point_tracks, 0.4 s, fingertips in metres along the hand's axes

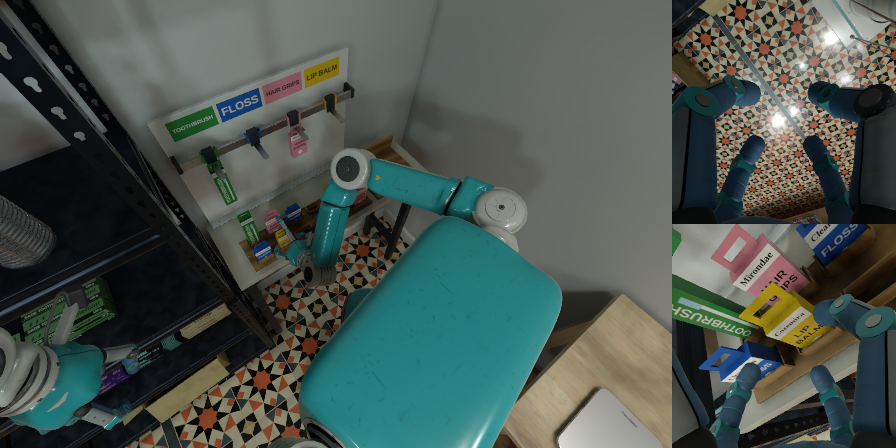R -151 55 990, -51 -35 78, 28 79 54, 124, tips 0 -98 105, 35 0 123, 0 39 123, -35 0 123. L -296 212 403, -2 51 86, 66 -63 40, 48, tips 0 31 123, 30 0 124, 0 -30 124, -30 0 124. Base. Camera 976, 1 -52 -86
0: (303.7, 256.9, 0.896)
1: (278.9, 222.4, 0.951)
2: (295.3, 256.9, 1.029)
3 thumb: (0.000, -0.098, 0.105)
4 index: (0.035, 0.000, 0.123)
5 middle: (0.000, 0.039, 0.123)
6 ring: (-0.035, 0.000, 0.123)
10: (31.6, 379.2, 0.300)
11: (131.2, 365.4, 0.417)
12: (81.4, 409.5, 0.390)
13 thumb: (0.000, 0.031, 0.123)
14 index: (0.030, 0.000, 0.124)
15 middle: (0.000, -0.030, 0.124)
16 ring: (-0.030, 0.000, 0.124)
base: (0.000, 0.000, 0.000)

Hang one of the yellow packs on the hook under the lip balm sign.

0: (303.1, 256.2, 0.900)
1: (278.5, 222.0, 0.956)
2: (294.9, 256.3, 1.033)
3 thumb: (0.000, -0.099, 0.105)
10: (31.7, 379.2, 0.300)
11: (131.4, 365.4, 0.417)
12: (81.4, 409.5, 0.390)
14 index: (0.031, 0.000, 0.124)
15 middle: (0.000, -0.031, 0.124)
16 ring: (-0.031, 0.000, 0.124)
